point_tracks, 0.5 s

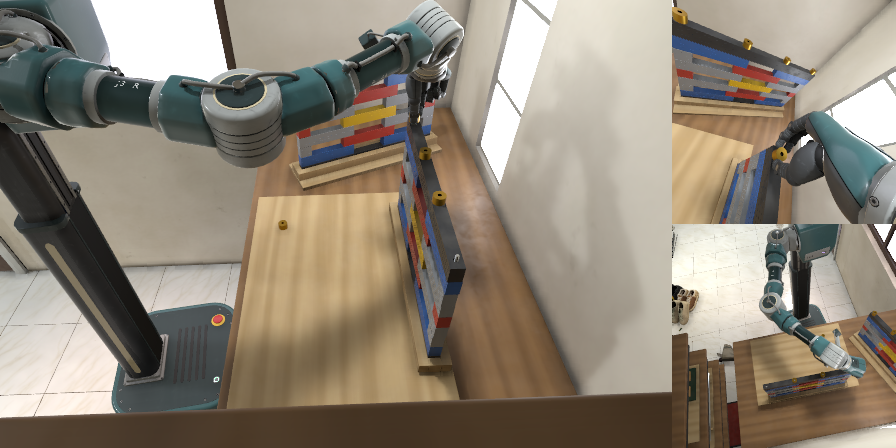R 158 -221 863, 1 72 69, 24 -67 70, 16, tips 15 31 124, 24 62 125, 6 62 125, -10 40 64, -21 39 59. Base. Camera 743, -2 -72 -70
0: (421.5, 53.6, 0.780)
1: (412.7, 117.5, 0.850)
2: (414.7, 108.6, 0.876)
3: (0.015, 0.031, 0.124)
4: (0.024, 0.062, 0.125)
5: (0.006, 0.062, 0.125)
6: (-0.010, 0.040, 0.064)
7: (-0.021, 0.039, 0.059)
base: (0.000, 0.000, 0.000)

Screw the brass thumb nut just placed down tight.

0: (420.9, 53.1, 0.780)
1: (409.3, 113.7, 0.859)
2: (417.6, 111.3, 0.866)
3: (0.016, 0.045, 0.120)
4: (0.023, 0.056, 0.123)
5: (0.006, 0.056, 0.122)
6: (-0.010, 0.040, 0.059)
7: (-0.021, 0.039, 0.055)
